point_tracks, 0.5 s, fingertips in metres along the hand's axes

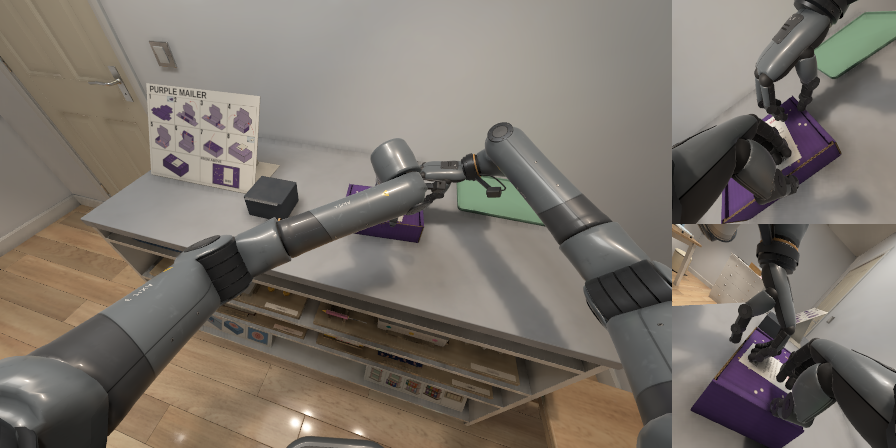R 223 -72 706, -31 58 76, -90 -44 -3, 23, tips 17 27 123, 25 66 124, 6 66 125, -14 66 121. L 150 -20 666, 2 79 62, -22 61 -76, 26, tips 17 -25 123, 25 -68 125, 6 -68 125, -14 -68 121. Base. Camera 1389, 0 -71 -71
0: (443.4, 163.9, 0.615)
1: (423.0, 200.1, 0.706)
2: (409.2, 193.3, 0.705)
3 thumb: (0.017, 0.027, 0.123)
4 index: (0.025, 0.066, 0.124)
5 middle: (0.006, 0.066, 0.125)
6 ring: (-0.014, 0.066, 0.121)
10: (398.9, 173.3, 0.592)
11: (392.2, 220.5, 0.649)
12: (393.1, 210.1, 0.684)
13 thumb: (0.017, -0.025, 0.123)
14 index: (0.025, -0.068, 0.125)
15 middle: (0.006, -0.068, 0.125)
16 ring: (-0.014, -0.068, 0.121)
base: (0.000, 0.000, 0.000)

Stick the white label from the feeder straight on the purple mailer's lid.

0: (451.7, 147.5, 0.581)
1: (430.9, 189.0, 0.673)
2: (412.0, 179.4, 0.670)
3 thumb: (0.017, 0.019, 0.124)
4 index: (0.026, 0.075, 0.124)
5 middle: (0.006, 0.075, 0.125)
6 ring: (-0.015, 0.075, 0.121)
10: (399.4, 154.3, 0.559)
11: (392.3, 207.4, 0.610)
12: (393.5, 195.0, 0.654)
13 thumb: (0.017, -0.018, 0.123)
14 index: (0.026, -0.075, 0.125)
15 middle: (0.006, -0.075, 0.124)
16 ring: (-0.015, -0.075, 0.121)
base: (0.000, 0.000, 0.002)
